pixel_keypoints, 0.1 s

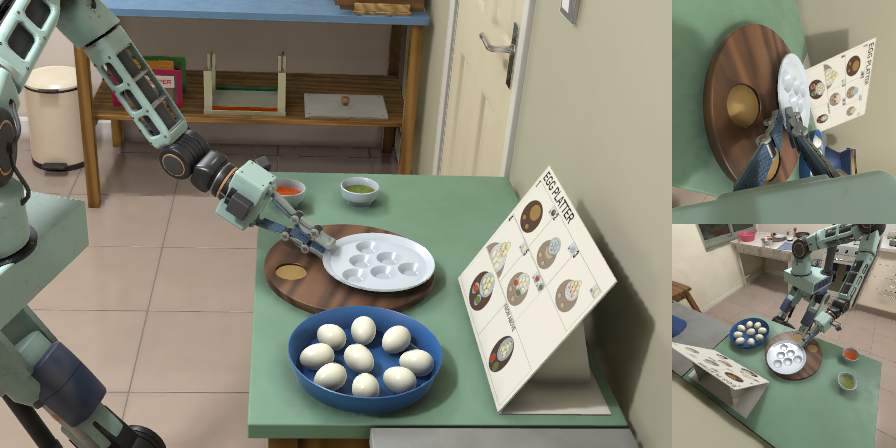R -25 35 1571, 84 55 -6, 44 -73 -52, 8. Camera 819, 5 -88 -48

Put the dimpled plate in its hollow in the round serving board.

R424470500479539501487517499
